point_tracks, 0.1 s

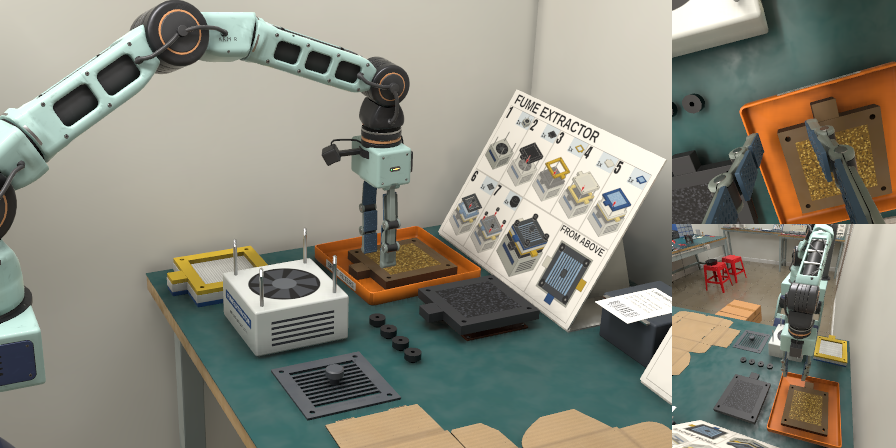R 70 38 1807, -1 92 39, -44 -35 83, 52. Base. Camera 806, 1 -92 -38
0: (379.2, 177.7, 1.760)
1: (388.1, 254.5, 1.777)
2: (367.5, 238.3, 1.837)
base: (0.000, 0.000, 0.000)

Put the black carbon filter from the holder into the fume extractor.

0: (399.5, 184.1, 1.713)
1: (408.2, 263.0, 1.729)
2: (386.9, 245.9, 1.789)
